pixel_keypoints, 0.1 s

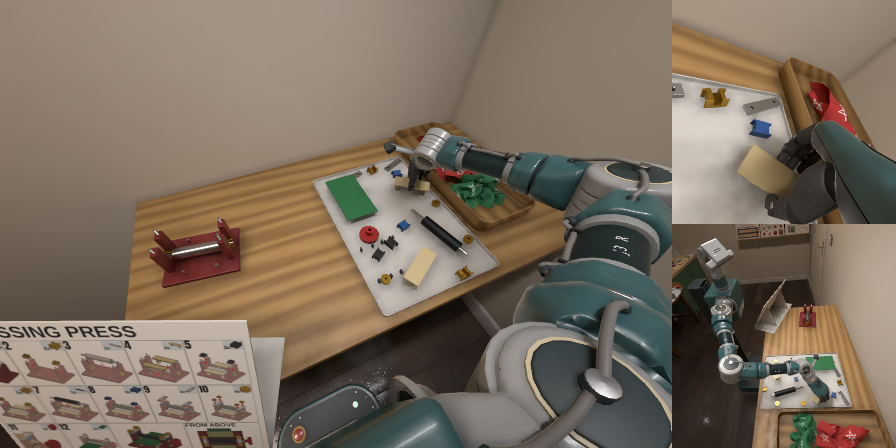R 242 -137 792, 0 62 79, 27 -76 60, 38, tips 15 20 125, 21 73 126, 4 72 125, -12 73 121, -27 75 109. Base. Head -23 52. Camera 1389, 0 -61 -79

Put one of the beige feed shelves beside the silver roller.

R583390504573443509574431498t501502499i500496500m500498500r500494500l500494500 B500500500
